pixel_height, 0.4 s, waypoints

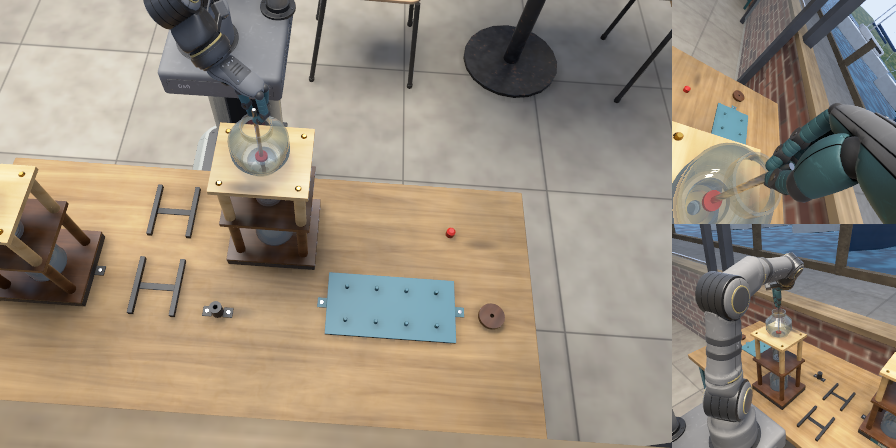R -118 734 576, 4 100 -5, 83 -6 -55, 0, tips 11 33 104, 17 43 104, 3 48 106. Base. Camera 1206, 2 90 45, 100 -3 0

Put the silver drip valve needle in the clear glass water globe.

R254113467500500500500t501503500i501502500m500498499 B501500500
